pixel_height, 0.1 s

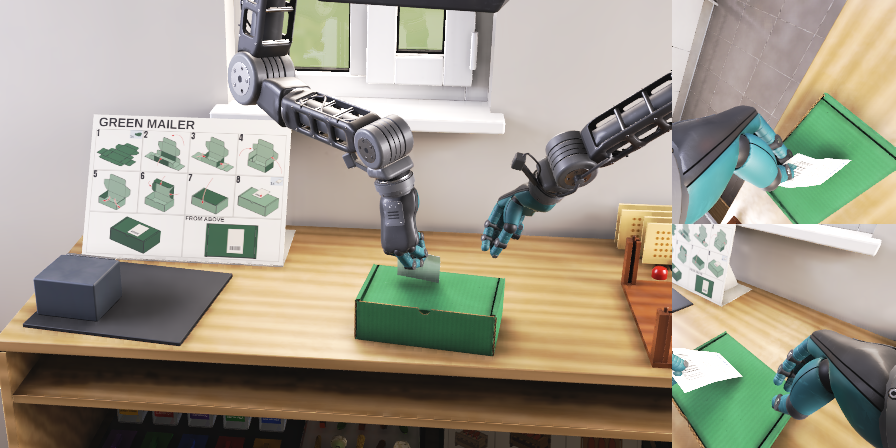R 280 711 1613, -40 90 -20, -14 15 98, 12, tips 15 34 124, 24 60 125, 6 61 125, -10 40 66. L 141 705 1570, 48 71 52, 18 -66 73, 0, tips 15 -40 124, 24 -48 125, 6 -50 124, -10 -43 56. Base. Camera 867, 0 38 92, 100 -1 0

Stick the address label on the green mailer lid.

R493247155500500500501t500500500i500500500m500500500r500500500 L429256159497513500500t506464480i494518490m498515491r500500500 B500500500
